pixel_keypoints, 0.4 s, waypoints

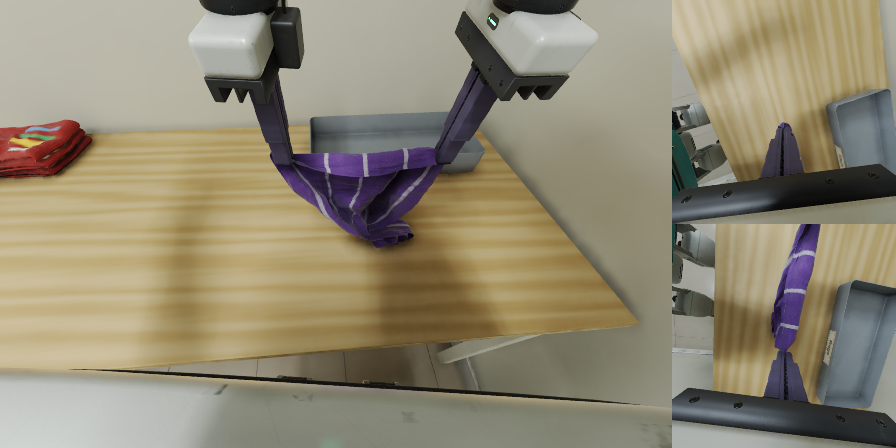R 162 -108 336, -1 49 87, -6 -87 48, 2. L -77 -103 331, 0 48 88, 7 -87 48, 1. Base. Head 3 53. Camera 435, 0 -61 -80

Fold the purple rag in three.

R671167391613344439609331432 L403169365436338414435351420 B500500500 E500499
